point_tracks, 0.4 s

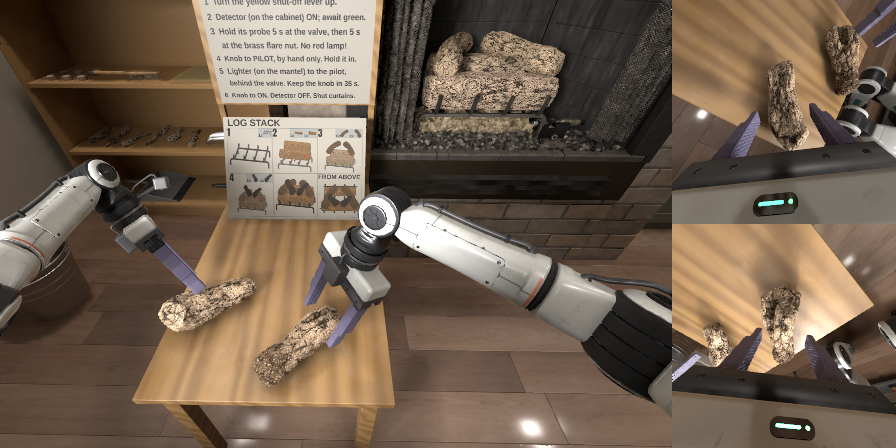R -24 177 574, -36 75 55, 50 65 -57, 80. L -308 119 659, 48 76 43, 56 11 -82, 93. Base. Head 6 40. Camera 1066, 0 -76 -64
0: (346.6, 275.1, 0.508)
1: (309.7, 296.4, 0.602)
2: (335.5, 340.9, 0.546)
10: (150.2, 237.1, 0.607)
11: (196.7, 286.1, 0.613)
12: (187.1, 272.2, 0.705)
base: (0.000, 0.000, 0.000)
head: (0.099, 0.700)

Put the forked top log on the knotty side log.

0: (330.6, 271.1, 0.518)
1: (295.6, 298.6, 0.604)
2: (327.9, 337.4, 0.554)
10: (150.2, 237.1, 0.607)
11: (196.6, 286.1, 0.613)
12: (187.2, 272.3, 0.705)
